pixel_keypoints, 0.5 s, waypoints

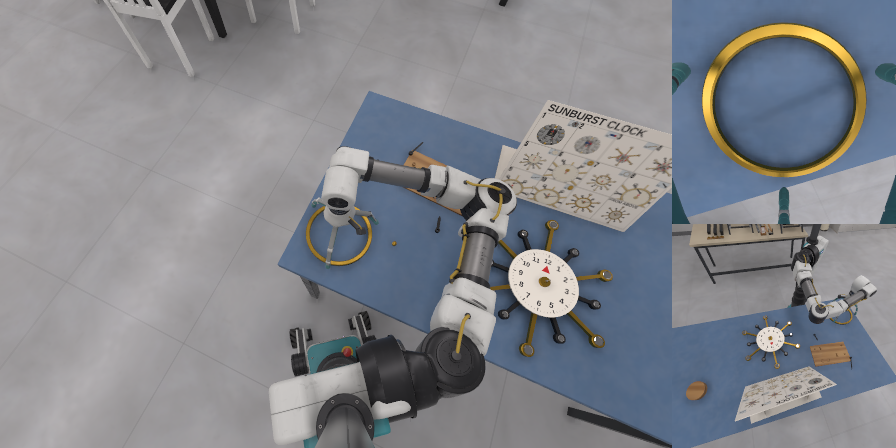R 10 25 975, 0 36 93, -97 21 -8, 175, tips 0 -120 185, 102 59 185, -102 59 185. Base. Camera 1755, 0 -36 -93

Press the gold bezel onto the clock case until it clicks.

R502492517t500499499i502501498m498501498 B500500500
